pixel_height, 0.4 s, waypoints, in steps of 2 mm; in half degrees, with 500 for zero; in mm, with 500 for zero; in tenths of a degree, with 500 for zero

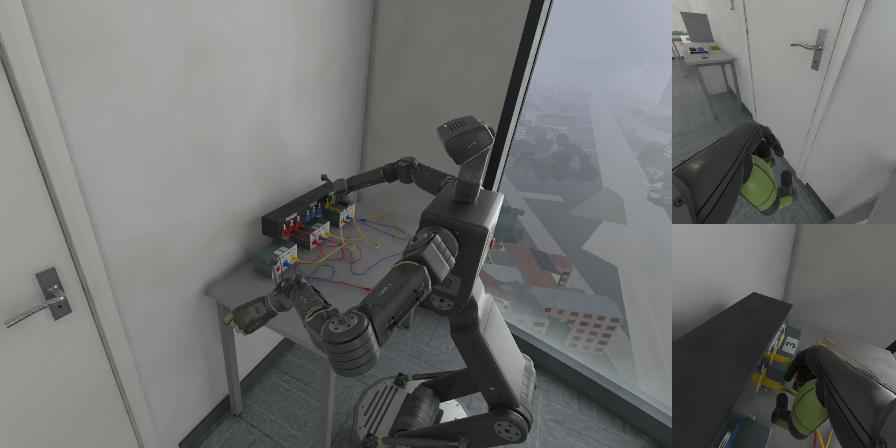R 24 725 1556, -35 91 21, 51 0 86, 9, tips 17 30 106, 18 64 108, 6 44 74, -10 40 66, -21 39 59. L -236 698 745, -41 77 50, 77 0 63, 12, tips 17 -28 106, 18 -66 108, 7 -44 74, -10 -41 66, -21 -39 60. Base. Camera 1609, 2 46 89, 100 -5 0

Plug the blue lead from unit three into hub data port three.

R338208447500500500503t500498500i499501500m500500500r500501499l500500499 L239317455500500500499t500500500m500500500r500500500l500500500 B500500500
